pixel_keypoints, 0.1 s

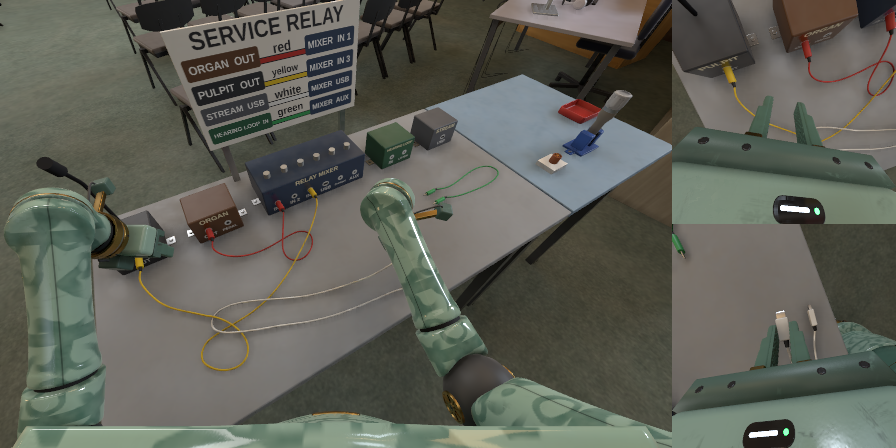R 172 64 633, 41 45 79, 33 74 -59, 16. L -352 54 557, 1 26 97, 100 0 -1, 31. Base. Head 0 52. Camera 618, 0 -61 -79

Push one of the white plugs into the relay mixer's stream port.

R563506500573536493577547507 L274520500 B501496518
